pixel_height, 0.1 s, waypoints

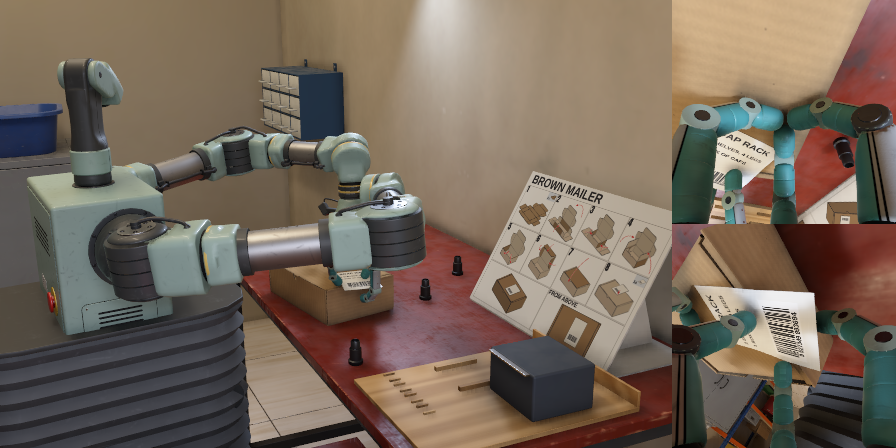R 26 525 1475, -21 86 47, -54 30 -79, 54, tips 0 -34 146, 30 18 146, -31 17 146. L 29 528 1599, 3 100 -6, 26 4 96, 5, tips 0 12 133, 9 -4 133, -9 -5 132. Base. Camera 604, -1 26 96, 100 3 0

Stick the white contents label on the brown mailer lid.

R355284075499501498499t500500501i501500500m504503501 L336273070499499500499t500501503i500500499m500500501 B500500500
